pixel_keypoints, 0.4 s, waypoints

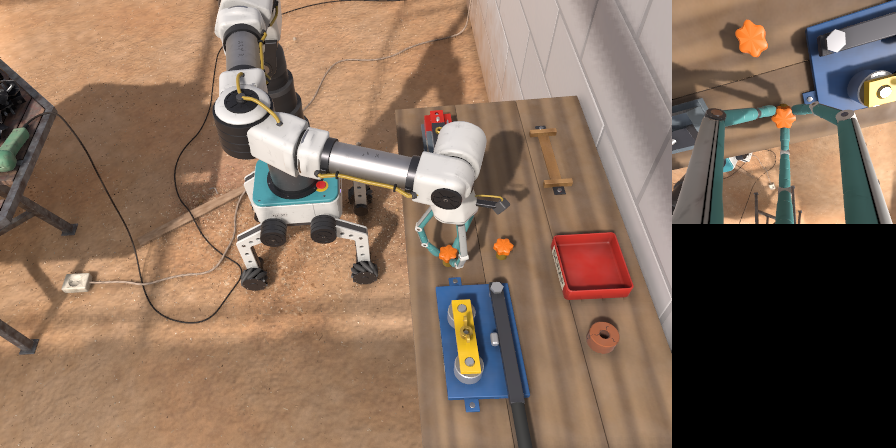R 226 58 1153, 10 60 80, -71 61 -36, 28, tips 0 -20 197, 17 9 198, -19 12 199. Base. Camera 1865, -11 -59 -80

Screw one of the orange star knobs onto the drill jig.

R616476482617525481607540486t500527490i465481483m537475480 B500501500
